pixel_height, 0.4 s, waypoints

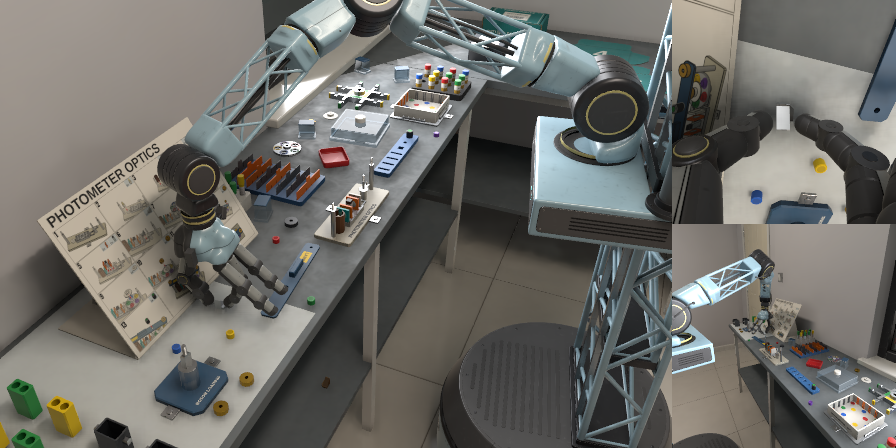R -241 859 981, 7 100 -2, 97 -7 -25, 20, tips 0 -23 176, 30 122 159, 0 21 178, -30 122 159. Base. Camera 888, -1 58 82, 100 1 0

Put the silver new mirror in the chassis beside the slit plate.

R217295029500500500484t500508500i500503497m500494500r500502498 B500500500
